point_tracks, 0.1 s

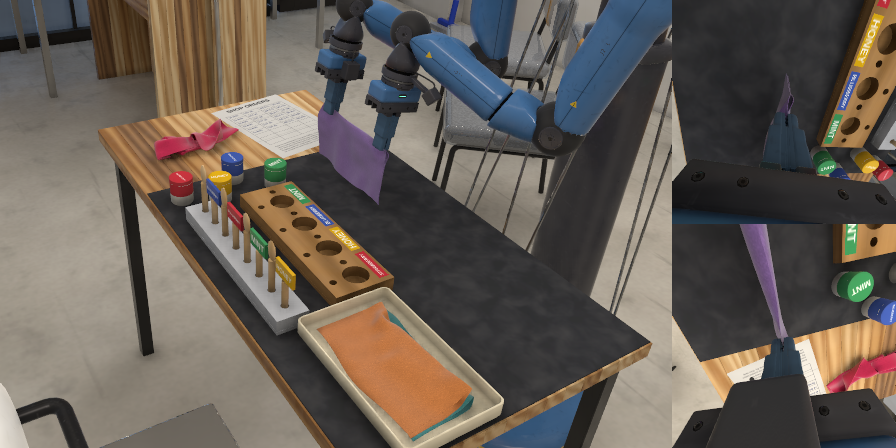R -10 -254 1540, -21 86 46, -82 10 -57, 2. L 91 -162 1408, -21 86 46, -82 10 -56, 1. Base. Camera 790, 6 -83 -56
0: (342.5, 52.9, 1.484)
1: (334.7, 106.5, 1.546)
2: (326.4, 106.6, 1.533)
10: (395.6, 84.2, 1.353)
11: (376.3, 141.8, 1.402)
12: (384.8, 141.4, 1.414)
base: (0.000, 0.000, 0.000)

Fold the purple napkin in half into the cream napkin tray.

0: (342.2, 51.0, 1.477)
1: (333.5, 105.1, 1.537)
2: (325.6, 105.0, 1.525)
10: (396.2, 82.6, 1.345)
11: (375.9, 140.4, 1.393)
12: (384.2, 140.3, 1.405)
